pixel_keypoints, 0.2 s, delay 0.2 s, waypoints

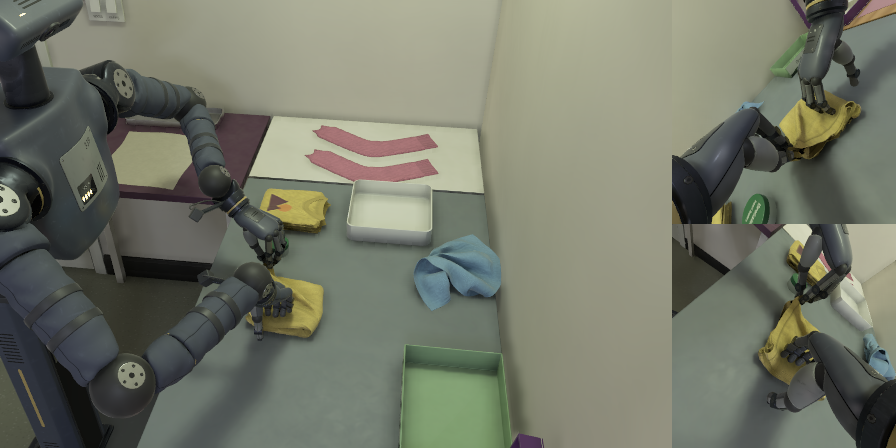R -151 211 1400, -3 83 55, 22 -53 82, 60, tips 15 9 125, 21 84 126, 4 84 126, -13 85 122, -27 87 109. L -153 88 1497, 19 85 49, -85 -10 51, 0, tips 15 -38 125, 20 -50 125, 5 -48 126, -13 -47 122, -28 -48 110. Base. Camera 1042, 1 -80 -60

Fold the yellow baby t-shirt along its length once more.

R427579501423666498434626502t500500500i500500500m500500499r500500500l500500500 L422485499430552500439553497t502477490i500514494m500507496r500500500l500499500 B499500500
